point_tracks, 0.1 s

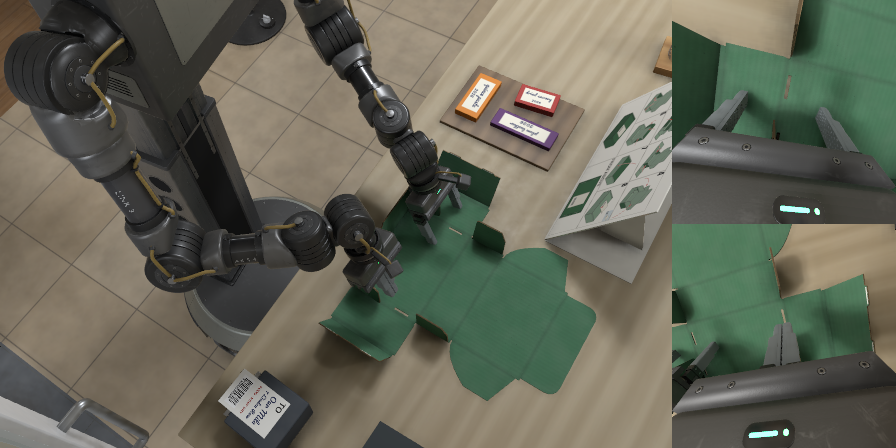R 104 125 1243, 39 63 67, -58 74 -34, 0. L 236 -7 1403, 40 63 67, -58 74 -35, 96. Base. Camera 1265, -8 -47 -88
0: (366.6, 250.7, 1.162)
1: (391.8, 283.7, 1.247)
2: (386.1, 291.6, 1.240)
10: (426.3, 183.3, 1.323)
11: (429.1, 239.8, 1.383)
12: (456.7, 200.8, 1.424)
base: (0.000, 0.000, 0.000)

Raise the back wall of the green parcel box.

0: (392.4, 264.8, 1.146)
1: (417.6, 297.0, 1.230)
2: (410.5, 307.1, 1.221)
10: (425.0, 186.8, 1.343)
11: (428.5, 242.6, 1.401)
12: (456.0, 204.0, 1.441)
